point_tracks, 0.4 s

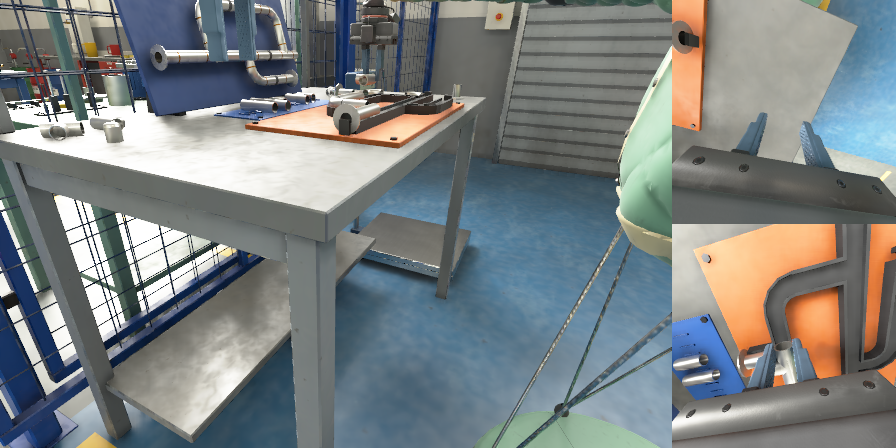R 94 -386 963, -1 90 43, 88 21 -42, 24. L -124 -210 447, -1 90 43, -39 39 -83, 46. Camera 943, 1 -90 -43
0: (373.5, 22.4, 0.912)
1: (363.2, 74.5, 0.972)
2: (378.9, 75.1, 0.954)
10: (219.6, -74.9, 0.396)
11: (214.1, 49.2, 0.419)
12: (248.3, 49.2, 0.475)

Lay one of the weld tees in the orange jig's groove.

0: (373.2, 23.5, 0.913)
1: (367.2, 75.6, 0.968)
2: (374.4, 75.9, 0.960)
10: (219.6, -74.8, 0.396)
11: (214.0, 49.2, 0.419)
12: (248.2, 49.3, 0.475)
